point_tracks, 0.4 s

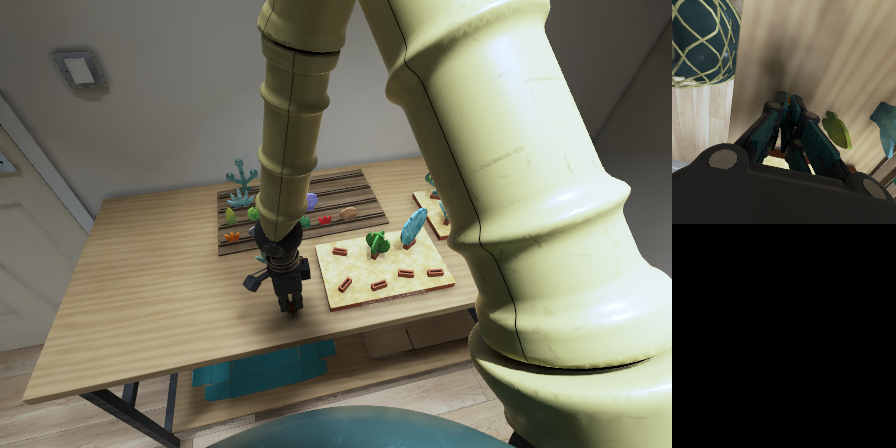R -103 178 750, 0 70 71, -23 -69 68, 4. Base. Camera 701, 0 -70 -71
0: (284.4, 269.2, 0.664)
1: (290.8, 305.2, 0.741)
2: (289.3, 296.0, 0.758)
base: (0.000, 0.000, 0.000)

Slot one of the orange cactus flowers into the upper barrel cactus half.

0: (283.9, 263.7, 0.653)
1: (290.3, 300.0, 0.731)
2: (289.1, 292.4, 0.745)
